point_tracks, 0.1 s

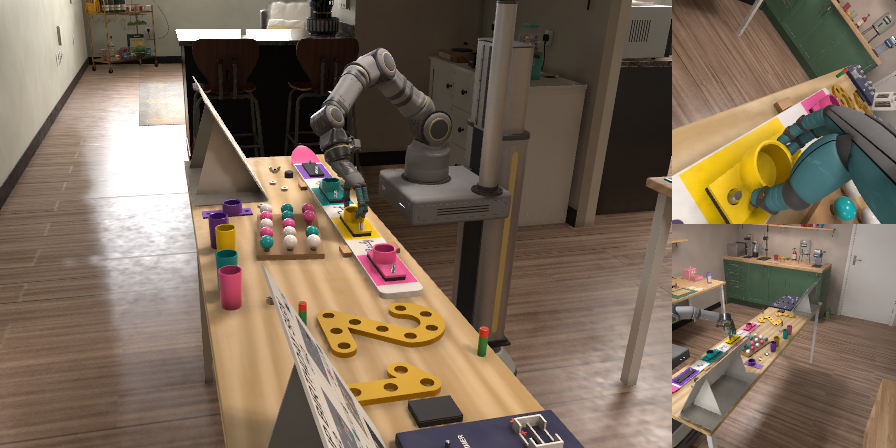R 42 -35 1563, -1 93 36, 50 32 -81, 50, tips 13 7 105, 18 70 106, 3 69 106. Base. Camera 589, 2 -93 -36
0: (353.9, 158.6, 1.519)
1: (345.5, 203.8, 1.591)
2: (361.0, 212.8, 1.535)
3: (0.013, 0.007, 0.105)
4: (0.018, 0.070, 0.106)
5: (0.003, 0.069, 0.106)
base: (0.000, 0.000, 0.000)

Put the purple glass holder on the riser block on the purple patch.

0: (343.4, 148.7, 1.508)
1: (337.1, 194.1, 1.584)
2: (348.8, 204.1, 1.519)
3: (0.013, 0.004, 0.105)
4: (0.018, 0.073, 0.106)
5: (0.003, 0.074, 0.106)
